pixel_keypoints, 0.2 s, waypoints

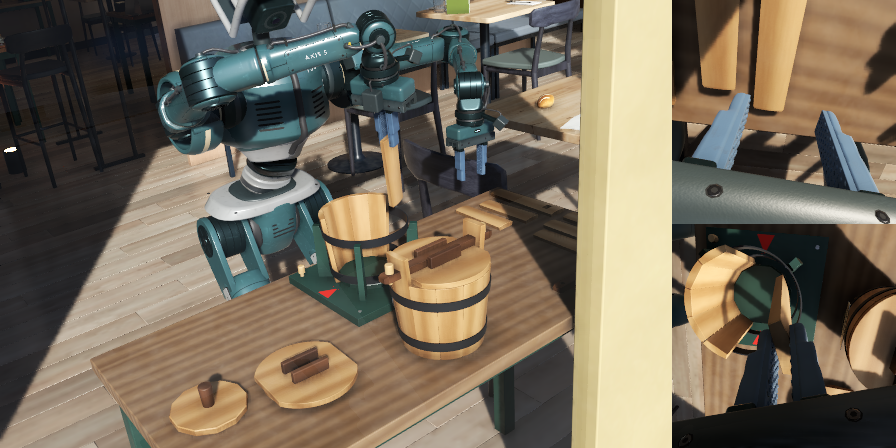R 99 -160 1372, 15 81 57, 81 23 -54, 11. L 322 -123 1752, 9 92 38, -85 27 -46, 52. Base. Camera 756, -11 -91 -41

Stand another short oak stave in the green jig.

R547283494546374488553378490 L634366508624443509646429510 B500500500
